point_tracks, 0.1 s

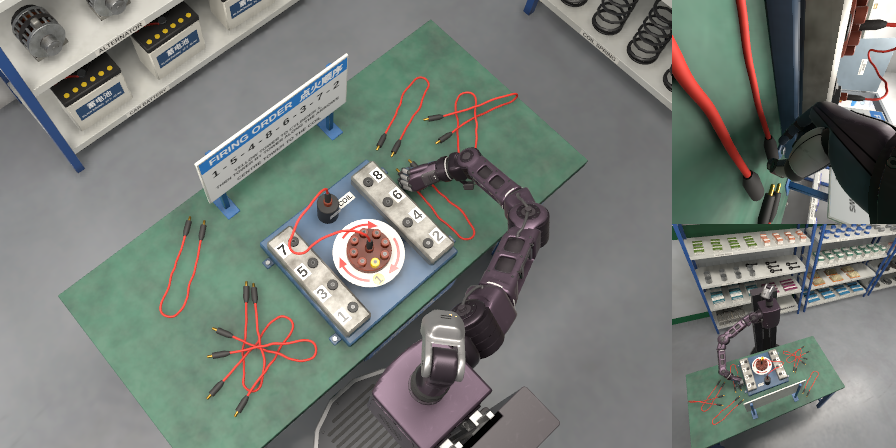R 186 -127 1913, -47 -25 84, -76 60 -25, 12, tips 13 22 104, 13 57 105, 6 37 62, -8 34 55, -18 33 50. Base. Camera 1744, 1 -38 -93
0: (431.3, 184.6, 1.812)
1: (409.4, 171.7, 1.917)
2: (400.4, 178.8, 1.909)
3: (0.013, 0.022, 0.104)
4: (0.013, 0.057, 0.105)
5: (0.006, 0.037, 0.062)
6: (-0.008, 0.034, 0.055)
7: (-0.018, 0.033, 0.050)
base: (0.000, 0.000, 0.000)

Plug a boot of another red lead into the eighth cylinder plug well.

0: (430.9, 185.7, 1.820)
1: (408.6, 173.2, 1.924)
2: (400.9, 179.1, 1.917)
3: (0.013, 0.027, 0.103)
4: (0.013, 0.052, 0.104)
5: (0.005, 0.037, 0.062)
